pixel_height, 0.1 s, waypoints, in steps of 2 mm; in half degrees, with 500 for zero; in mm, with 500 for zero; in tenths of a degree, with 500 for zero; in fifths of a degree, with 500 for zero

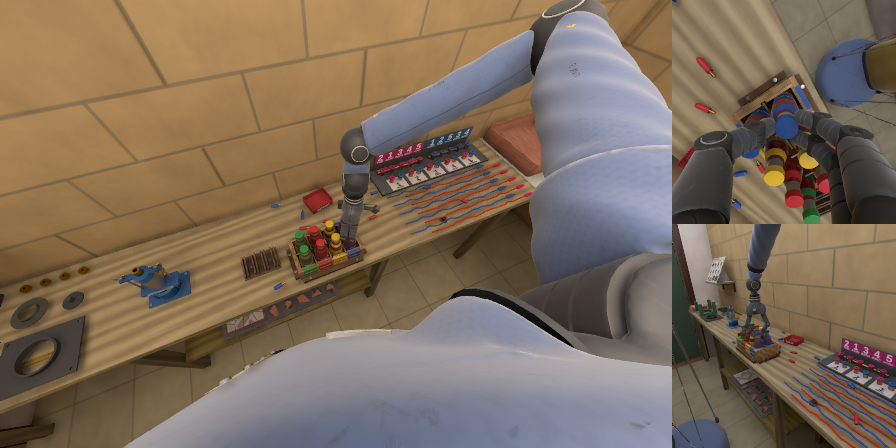R 52 754 459, -1 100 -2, -23 -2 -97, 20, tips 0 -21 176, 15 22 177, -15 21 178. Base. Head -15 57. Camera 1738, 0 84 54, 100 0 0

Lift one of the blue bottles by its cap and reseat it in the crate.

R350229493500500500505t500497500i500503500m500503500 B500501500 E501500
